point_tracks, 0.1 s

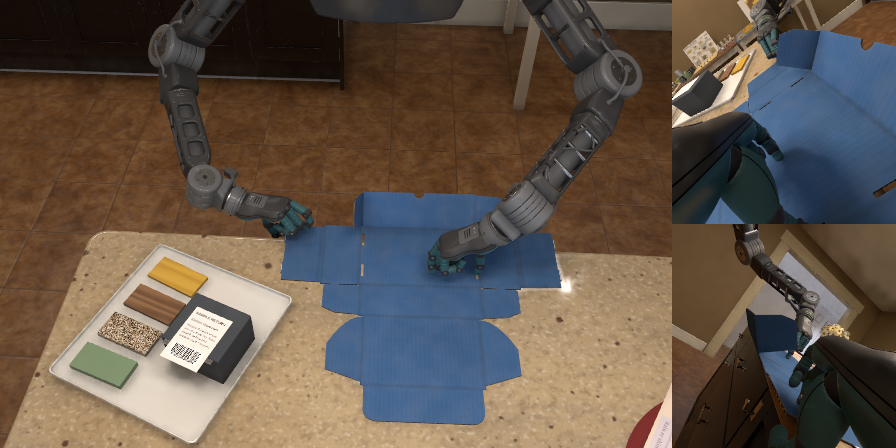R -79 21 1556, 57 67 47, 76 -22 -61, 29, tips 16 17 107, 16 78 107, 6 43 75, -10 40 66. L 235 90 1452, 2 68 73, 100 3 -5, 50, tips 17 -2 124, 15 -91 125, 6 -44 74, -10 -41 66. Base. Camera 1150, -2 -68 -74
0: (263.0, 193.7, 1.499)
1: (289.5, 235.2, 1.571)
2: (306.4, 230.3, 1.541)
3: (0.016, 0.017, 0.107)
4: (0.016, 0.078, 0.107)
5: (0.006, 0.043, 0.075)
6: (-0.010, 0.040, 0.066)
10: (460.2, 227.5, 1.365)
11: (471.7, 269.1, 1.451)
12: (435.9, 268.1, 1.454)
13: (0.017, -0.002, 0.124)
14: (0.015, -0.091, 0.125)
15: (0.006, -0.044, 0.074)
16: (-0.010, -0.041, 0.066)
base: (0.000, 0.000, 0.000)

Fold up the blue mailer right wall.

0: (271.1, 186.3, 1.468)
1: (295.8, 229.1, 1.542)
2: (313.9, 224.4, 1.513)
3: (0.016, 0.016, 0.106)
4: (0.015, 0.078, 0.108)
5: (0.006, 0.043, 0.074)
10: (460.4, 229.6, 1.372)
11: (471.0, 270.8, 1.458)
12: (436.4, 269.6, 1.461)
13: (0.014, -0.004, 0.124)
14: (0.015, -0.090, 0.125)
15: (0.006, -0.044, 0.075)
16: (-0.010, -0.041, 0.065)
